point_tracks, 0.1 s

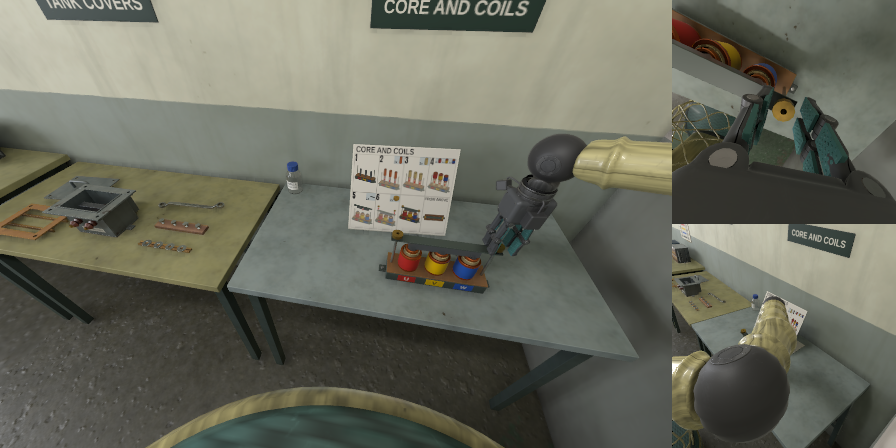R 403 47 645, -1 72 69, 100 3 -1, 38. Base. Camera 643, 0 -73 -68
0: (525.2, 204.2, 0.562)
1: (488.3, 241.9, 0.645)
2: (512.5, 242.6, 0.645)
base: (0.000, 0.000, 0.000)

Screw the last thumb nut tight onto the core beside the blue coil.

0: (525.7, 204.0, 0.563)
1: (491.7, 245.5, 0.637)
2: (509.4, 238.7, 0.654)
